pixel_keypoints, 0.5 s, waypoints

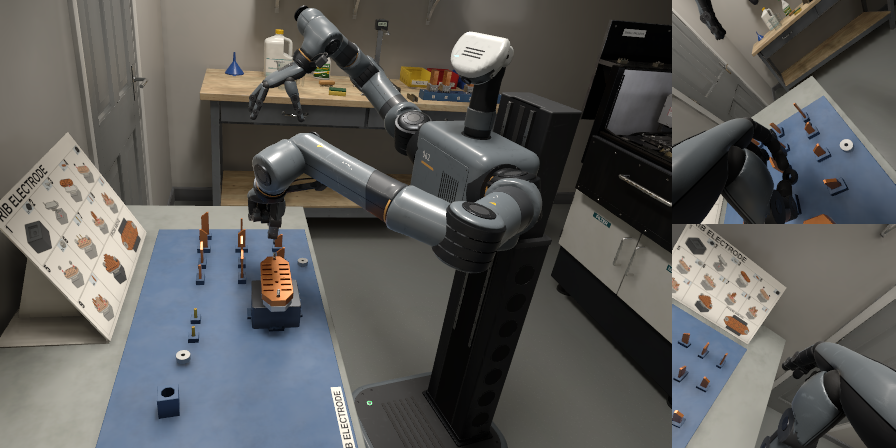R -149 -276 1273, -9 89 45, -100 -6 -7, 96, tips 17 -13 122, 29 106 123, 6 107 125, -18 107 121. L -142 19 1071, -9 89 46, 34 46 -82, 4, tips 17 -31 108, 25 -58 109, 6 -44 67, -13 -42 60. Base. Camera 650, 9 -89 -45

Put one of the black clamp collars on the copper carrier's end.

R443264500463339500418334500 L436460465435541469434535464t501496499i500503498m500500501r500500500 B500500500
